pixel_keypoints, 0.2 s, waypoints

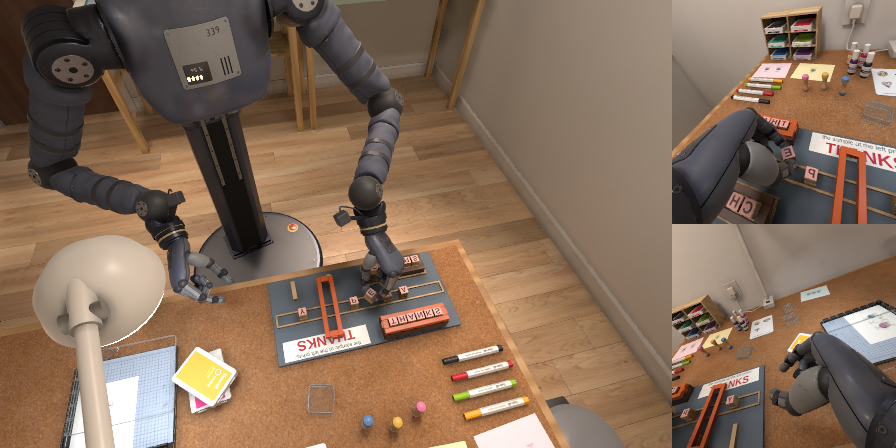R -234 135 761, 80 49 35, -21 77 -60, 15, tips 15 26 124, 15 67 125, 6 43 74, -10 40 66, -21 39 60. L 80 152 820, -28 84 46, -76 -49 42, 4, tips 15 -33 124, 16 -61 125, 7 -44 66, -10 -41 58, -21 -40 53. Base. Camera 811, 0 -61 -79

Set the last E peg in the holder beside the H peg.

R332556500389587498385605503t500500500i500500500m500500500r500500500l500501499 L565513505540572512546579513t501486495i502515495m500500498r500499499l500500498 B500500500
